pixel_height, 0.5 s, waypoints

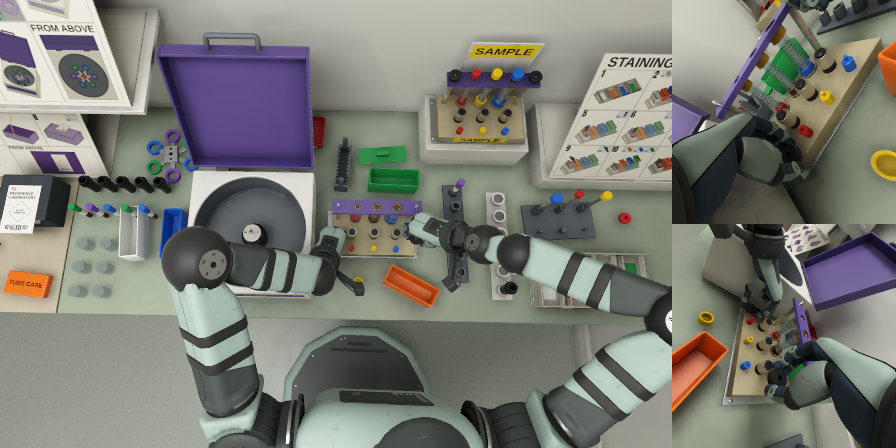R 174 923 201, -1 100 0, -80 -1 60, 20, tips 13 23 104, 20 55 105, 6 56 104, -8 36 47. L 0 994 194, 1 100 0, -23 0 -97, 19, tips 12 -22 104, 20 -54 105, 5 -55 105, -9 -36 47. Base. Camera 1036, 0 97 25, 100 0 0

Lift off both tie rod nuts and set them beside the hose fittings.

R412246075499577500485t502513496i499493498m500495498r500500500 L335247042500500500485t502485496i499509497m500506498r500500500
